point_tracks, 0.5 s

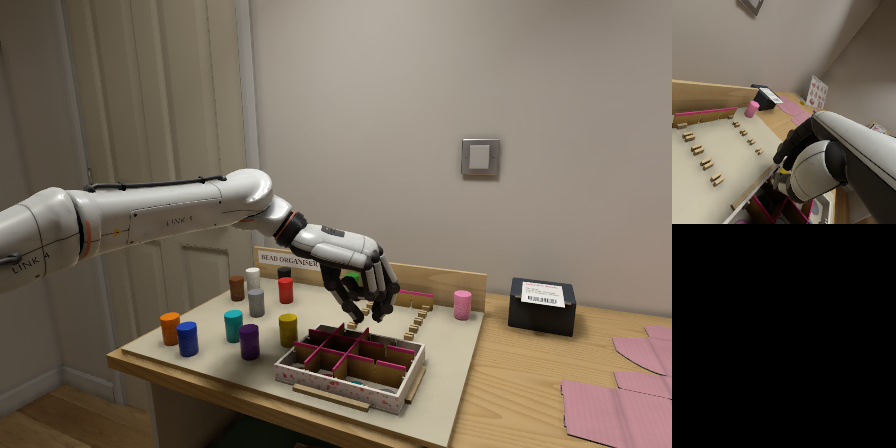R 56 157 738, 28 93 24, 96 -26 -12, 14, tips 22 49 177, 34 84 178, 9 84 178, -14 58 92, -31 56 83. Base. Camera 410, -2 -98 -22
0: (347.5, 249.1, 0.709)
1: (356.7, 311.7, 0.740)
2: (374.8, 307.3, 0.736)
3: (0.022, 0.049, 0.177)
4: (0.034, 0.084, 0.178)
5: (0.009, 0.084, 0.178)
6: (-0.014, 0.058, 0.092)
7: (-0.031, 0.056, 0.083)
base: (0.000, 0.000, 0.000)

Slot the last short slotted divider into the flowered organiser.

0: (363.8, 243.4, 0.767)
1: (375.9, 295.9, 0.815)
2: (388.8, 286.6, 0.825)
3: (0.022, 0.050, 0.176)
6: (-0.014, 0.057, 0.094)
7: (-0.030, 0.056, 0.084)
